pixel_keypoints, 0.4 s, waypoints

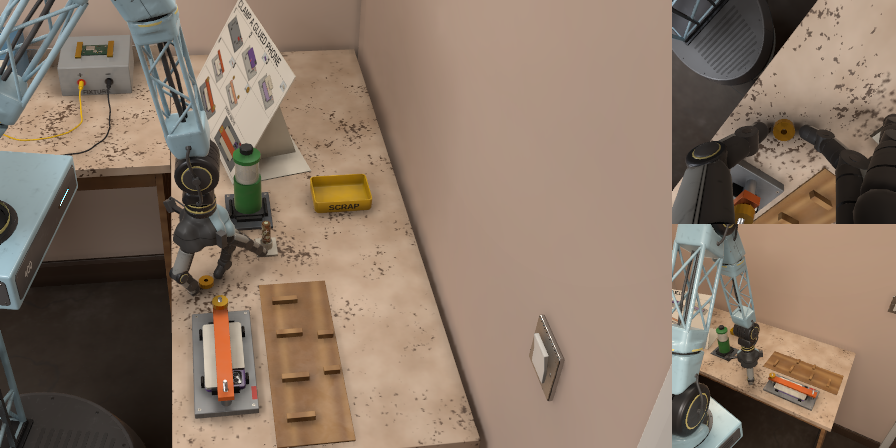R -261 107 1802, -3 77 64, 69 -44 57, 41, tips 0 -34 176, 30 125 157, 0 31 178, -30 125 157. Camera 2114, 4 -77 -64

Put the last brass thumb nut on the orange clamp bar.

R367511501364584506376573496t500512498i500490508m500484496r500491508
